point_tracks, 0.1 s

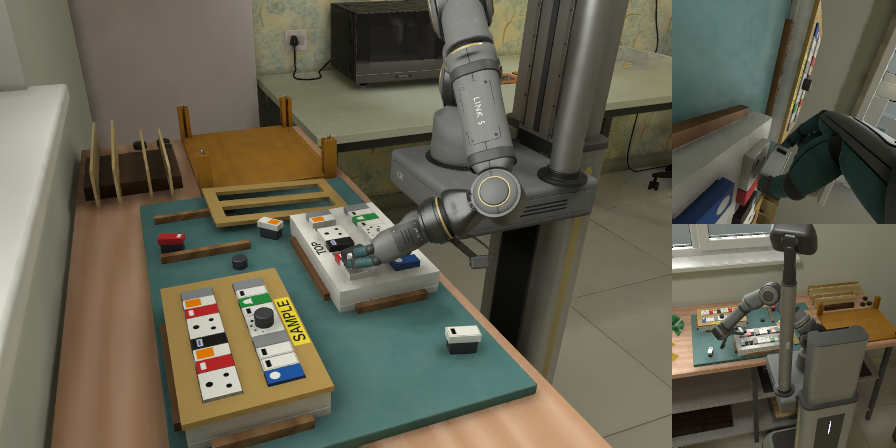R 39 49 842, -50 23 84, -79 28 -55, 24, tips 13 14 105, 12 64 105, 5 36 57. Base. Camera 1321, 0 -89 -46
0: (411.3, 240.1, 0.742)
1: (372.8, 251.8, 0.854)
2: (350.2, 261.2, 0.830)
3: (0.013, 0.014, 0.105)
4: (0.012, 0.064, 0.105)
5: (0.005, 0.036, 0.057)
base: (0.000, 0.000, 0.000)

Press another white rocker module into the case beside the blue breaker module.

0: (405.9, 218.3, 0.730)
1: (369.9, 246.9, 0.837)
2: (354.3, 253.0, 0.821)
3: (0.014, 0.029, 0.102)
4: (0.014, 0.048, 0.102)
5: (0.005, 0.036, 0.056)
